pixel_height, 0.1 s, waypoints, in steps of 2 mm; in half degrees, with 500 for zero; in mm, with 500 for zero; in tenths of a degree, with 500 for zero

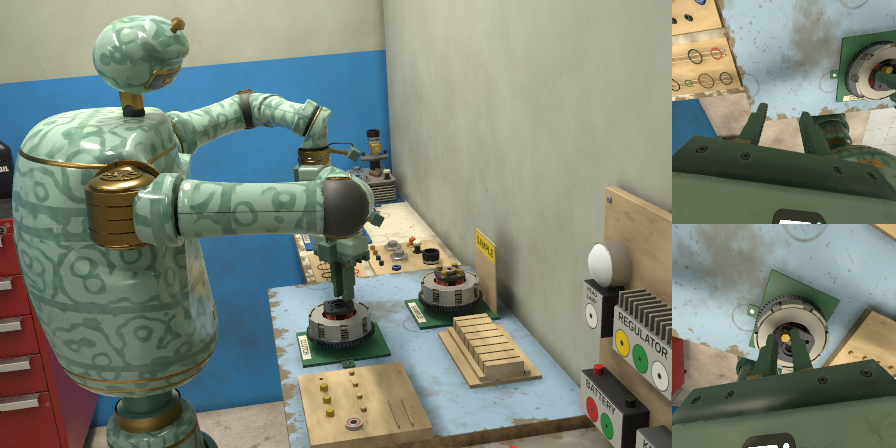R -27 573 1328, 0 100 0, 69 0 -73, 19. L -72 475 1527, 0 100 0, -21 0 -98, 45. Base. Camera 1519, -2 31 95, 100 7 0

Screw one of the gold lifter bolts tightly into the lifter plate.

R343291473500442500500 L318215522 B499500500
